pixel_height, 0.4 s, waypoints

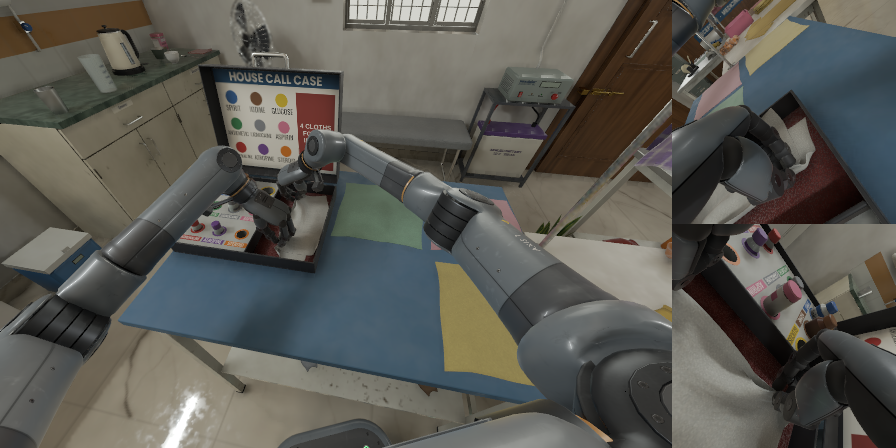R -122 483 587, 5 97 26, -99 1 16, 0, tips 18 42 121, 24 57 124, 6 54 122, -14 43 56. L -149 483 413, 0 100 -1, -99 0 16, 0, tips 16 -41 122, 24 -58 124, 6 -55 123, -14 -43 56. Base. Head -11 46. Camera 521, 0 72 70, 100 0 0

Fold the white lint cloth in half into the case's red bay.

R293195036501500500500t501507498i500495498m500498499r500500501 L275239036500500500501t502490496i499507497m500504498r500500500 B500500500
